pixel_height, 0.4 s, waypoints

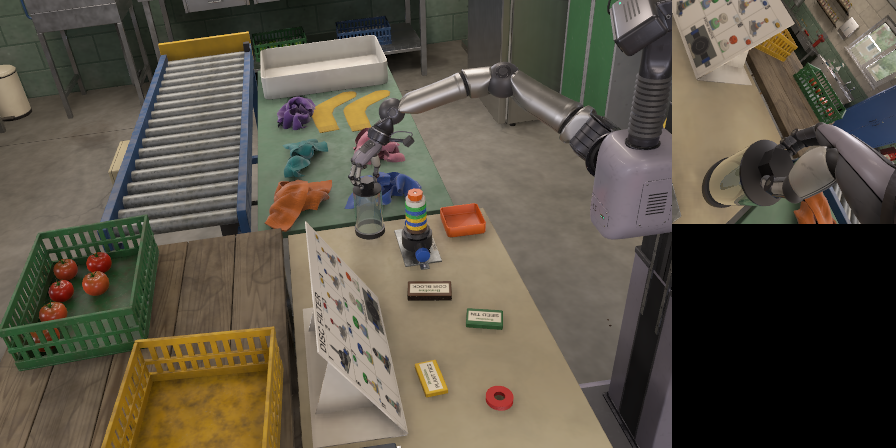R -9 906 1522, -1 100 0, -89 0 -45, 31, tips 13 17 104, 20 61 105, 5 61 105, -9 36 47. Base. Camera 1093, -6 56 83, 99 10 0

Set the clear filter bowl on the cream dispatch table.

R366188164500500500502t499498500i501502500m500502500r500500501 B500500500
